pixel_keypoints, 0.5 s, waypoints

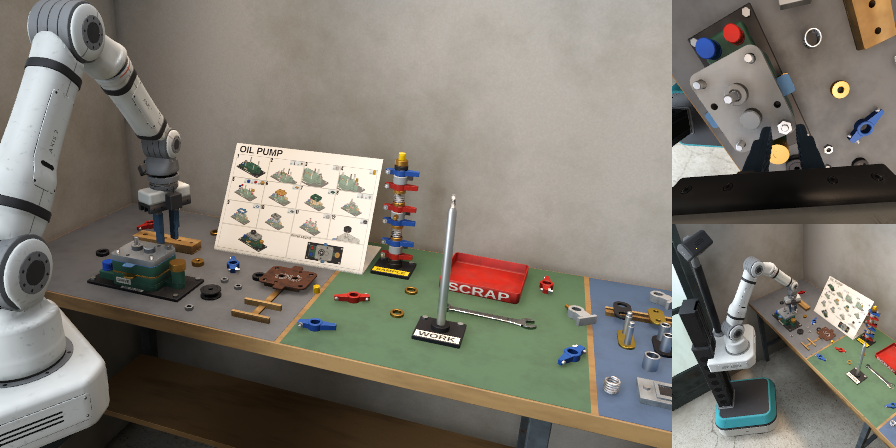R -397 28 1433, -4 93 36, 65 -25 72, 28. Base. Camera 1459, 3 -94 -35

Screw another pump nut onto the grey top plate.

R344445501342523497350512504
